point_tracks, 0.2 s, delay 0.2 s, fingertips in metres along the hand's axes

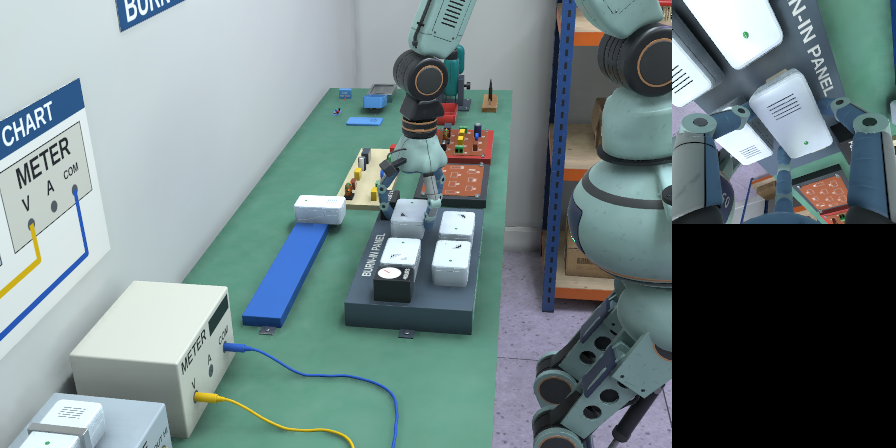R 146 -20 1467, 3 90 44, -33 -40 85, 72, tips 0 -40 146, 42 24 147, -36 21 146. Base. Camera 706, -5 -91 -42
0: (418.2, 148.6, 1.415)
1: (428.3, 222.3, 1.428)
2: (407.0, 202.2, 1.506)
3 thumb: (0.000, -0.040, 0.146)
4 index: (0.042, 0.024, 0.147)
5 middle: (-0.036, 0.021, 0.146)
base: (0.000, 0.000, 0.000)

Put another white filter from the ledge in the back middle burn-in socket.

0: (418.5, 154.1, 1.419)
1: (426.3, 225.8, 1.438)
2: (408.7, 208.8, 1.504)
3 thumb: (0.000, -0.038, 0.145)
4 index: (0.028, 0.019, 0.145)
5 middle: (-0.027, 0.021, 0.144)
